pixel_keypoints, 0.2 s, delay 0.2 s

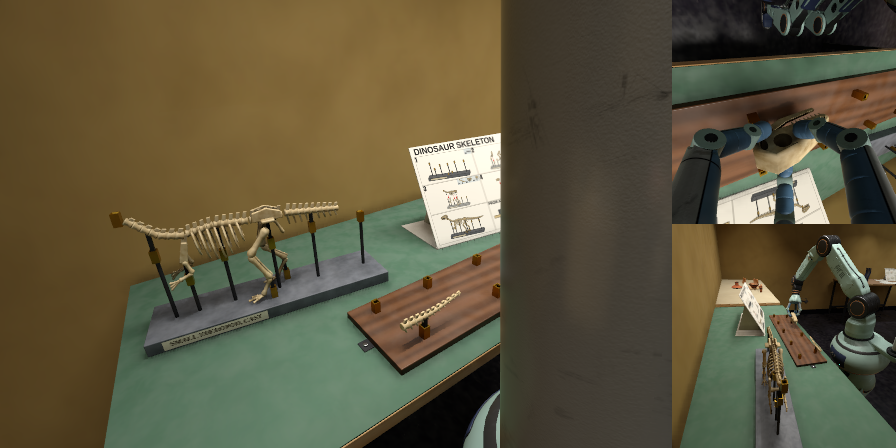R 496 35 668, -36 88 31, -93 -35 -8, 32, tips 0 -24 145, 19 8 144, -24 15 146. Base. Camera 408, -9 -92 -39

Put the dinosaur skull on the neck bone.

R741425470713506470699498472t500507498i491498497m513491495 B500500500
